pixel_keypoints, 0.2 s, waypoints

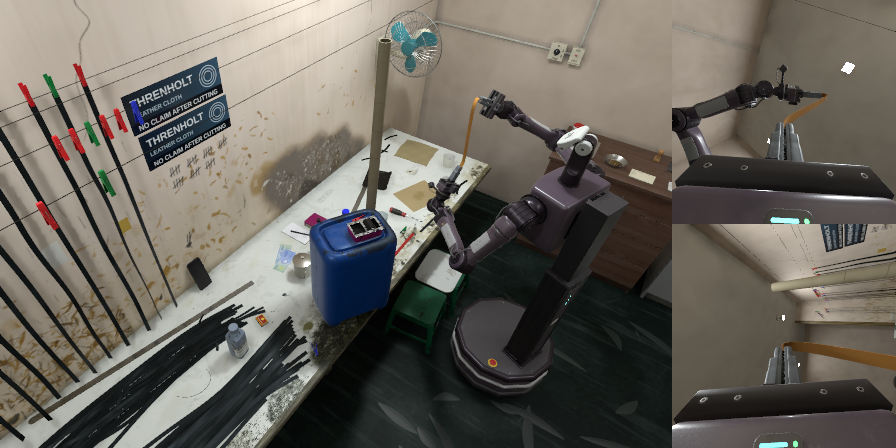R 599 -512 1780, -73 -2 -68, -41 81 41, 2. L 568 -257 1993, 43 -81 -40, -72 -4 -69, 2. Base. Camera 1706, 1 -72 -69

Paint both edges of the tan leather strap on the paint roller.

R657323500644312501643315499 L607448500621415502621416498
